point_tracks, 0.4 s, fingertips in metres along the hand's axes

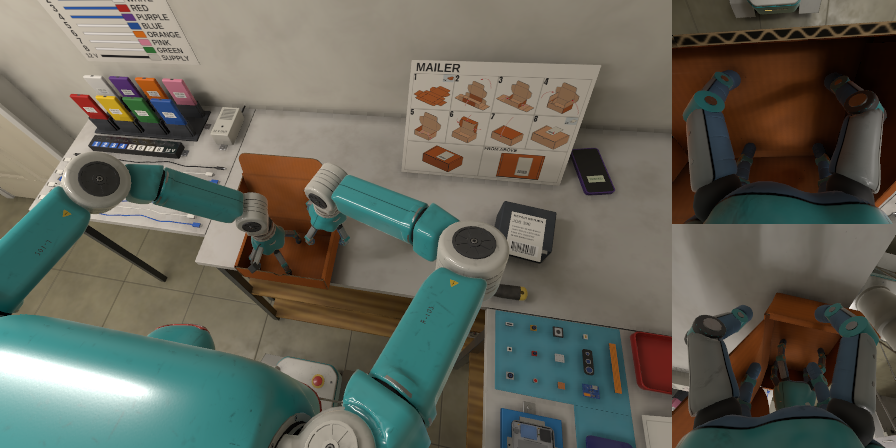R -21 7 892, -3 36 93, -71 65 -27, 88, tips 0 -51 123, 50 0 123, 0 51 123, -51 0 123. L -156 76 988, 12 47 87, -85 50 -15, 110, tips 0 61 123, 64 0 123, 0 -62 123, -63 0 123. Base. Camera 1653, -13 -47 -87
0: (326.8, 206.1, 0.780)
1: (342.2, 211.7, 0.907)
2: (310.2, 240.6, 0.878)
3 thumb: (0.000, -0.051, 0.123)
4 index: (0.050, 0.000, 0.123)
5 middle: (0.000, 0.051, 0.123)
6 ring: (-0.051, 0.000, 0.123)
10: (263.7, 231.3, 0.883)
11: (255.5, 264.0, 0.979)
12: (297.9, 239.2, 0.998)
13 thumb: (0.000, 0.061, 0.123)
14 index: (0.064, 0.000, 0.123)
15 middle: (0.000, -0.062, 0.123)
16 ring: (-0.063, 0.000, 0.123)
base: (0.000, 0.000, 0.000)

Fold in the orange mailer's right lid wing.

0: (334.5, 216.7, 0.764)
1: (347.1, 220.7, 0.892)
2: (317.8, 253.0, 0.859)
3 thumb: (0.000, -0.050, 0.123)
6 ring: (-0.054, 0.000, 0.123)
10: (264.2, 235.1, 0.896)
11: (257.8, 265.7, 0.992)
12: (295.2, 244.5, 1.009)
13 thumb: (0.000, 0.056, 0.124)
14 index: (0.056, 0.000, 0.125)
15 middle: (0.000, -0.054, 0.125)
16 ring: (-0.055, 0.000, 0.125)
